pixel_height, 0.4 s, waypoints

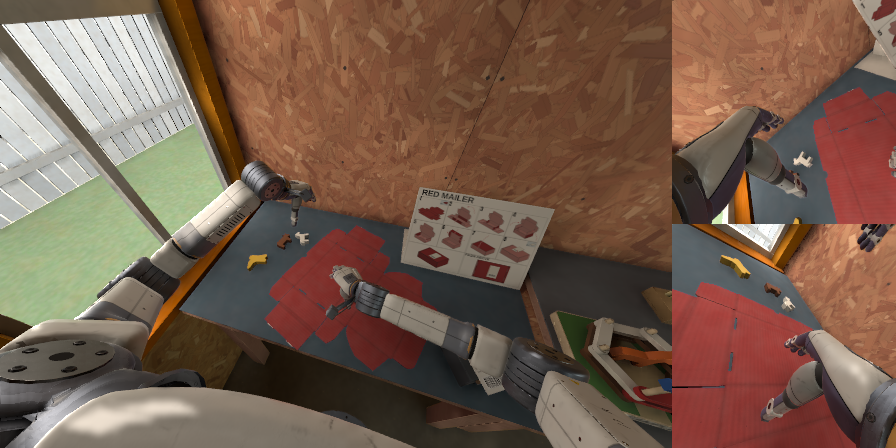R 15 700 368, -8 98 16, -44 -18 88, 96, tips 15 -12 123, 21 106 124, 4 106 125, -13 107 122, -28 104 102. L -104 486 533, 4 100 8, -42 9 -90, 96, tips 15 12 123, 21 -106 124, 4 -106 125, -13 -107 122, -28 -104 102. Camera 748, 0 72 70, 100 0 0

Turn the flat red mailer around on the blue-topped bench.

R339290040t500500500r500500500l500500500 L323220182504506498500
